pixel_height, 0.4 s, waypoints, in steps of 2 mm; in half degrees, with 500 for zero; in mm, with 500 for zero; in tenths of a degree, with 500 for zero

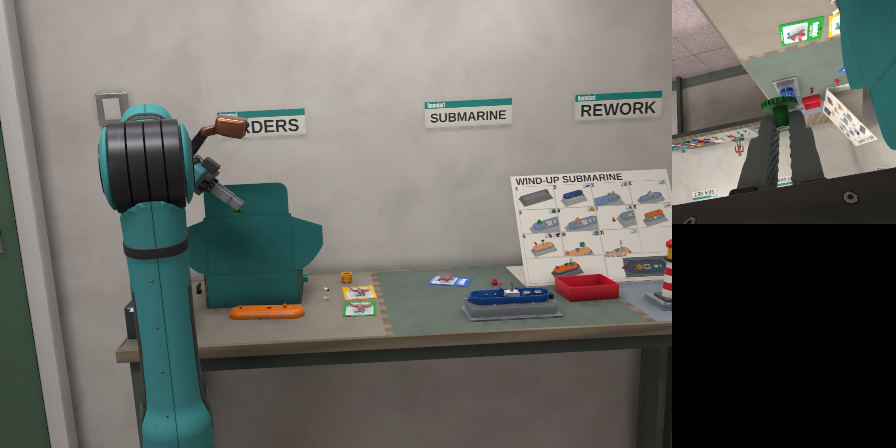R -232 233 1382, 76 65 1, -1 0 100, 11. Base. Camera 1310, -1 20 98, 100 5 0

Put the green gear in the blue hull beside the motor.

R308208531500500499489 B500500500
